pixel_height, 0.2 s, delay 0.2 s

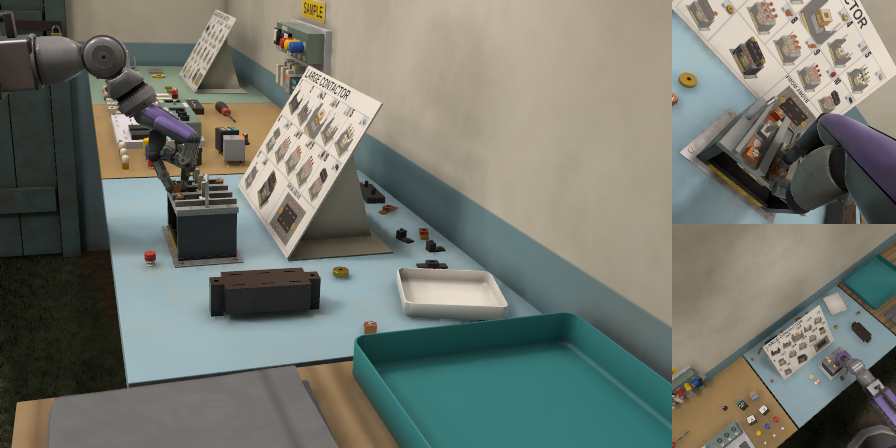R -251 367 1194, 1 98 -19, 95 5 30, 0, tips 15 40 122, 16 62 122, 7 32 71, -8 29 64, -17 31 57. Base. Camera 479, 2 34 94, 100 -5 0

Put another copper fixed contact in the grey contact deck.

R173184109504500489500t502515494i502486496m500500500r500500500l500500501
